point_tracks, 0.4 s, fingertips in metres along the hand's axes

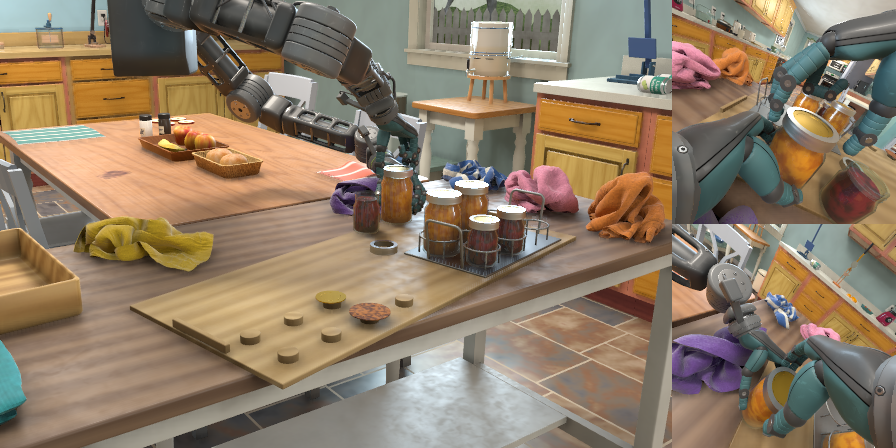R 132 -125 1628, -1 96 29, 72 -20 67, 81, tips 15 -1 124, 24 94 125, 6 94 125, -10 40 66. L 139 -51 1652, -22 77 -61, -97 -8 25, 67, tips 15 -7 125, 21 -88 126, 4 -89 126, -13 -85 122. Base. Camera 496, 1 -95 -30
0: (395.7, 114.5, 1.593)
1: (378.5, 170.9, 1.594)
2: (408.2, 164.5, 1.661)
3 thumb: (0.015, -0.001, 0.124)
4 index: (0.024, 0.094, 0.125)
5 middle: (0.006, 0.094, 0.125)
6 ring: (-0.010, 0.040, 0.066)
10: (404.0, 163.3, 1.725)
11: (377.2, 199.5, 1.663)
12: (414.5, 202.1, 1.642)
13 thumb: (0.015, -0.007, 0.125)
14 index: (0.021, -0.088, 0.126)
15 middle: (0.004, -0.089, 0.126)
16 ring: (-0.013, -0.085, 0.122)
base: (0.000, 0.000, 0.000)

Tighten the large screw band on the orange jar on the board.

0: (396.3, 114.2, 1.591)
1: (389.4, 172.2, 1.581)
2: (399.1, 163.0, 1.673)
3 thumb: (0.015, -0.002, 0.124)
4 index: (0.024, 0.095, 0.125)
10: (404.2, 163.3, 1.725)
11: (380.7, 199.6, 1.661)
12: (411.4, 201.8, 1.644)
13 thumb: (0.016, -0.043, 0.118)
14 index: (0.021, -0.069, 0.125)
15 middle: (0.005, -0.078, 0.124)
16 ring: (-0.013, -0.080, 0.122)
